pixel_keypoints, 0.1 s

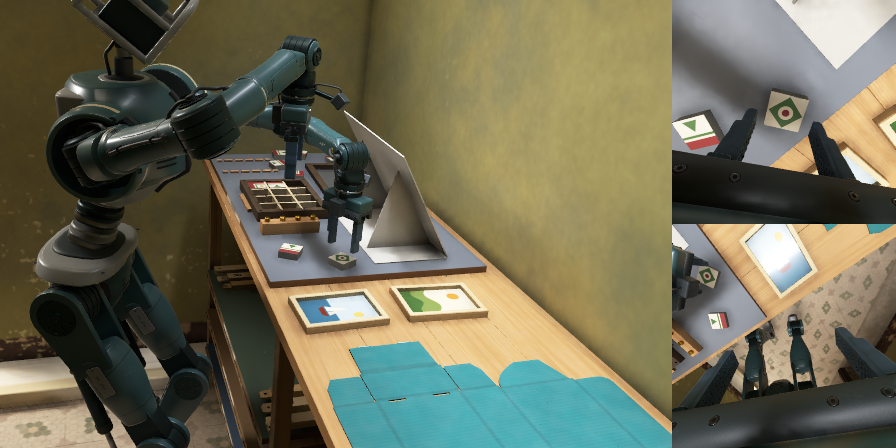R -82 -118 1348, -8 92 38, -5 38 -92, 110. L 17 43 1610, -9 92 38, 74 32 -59, 59. Base. Camera 1590, 8 -92 -38

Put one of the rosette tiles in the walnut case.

R461317500 L511456499519537499494520499 B500500500
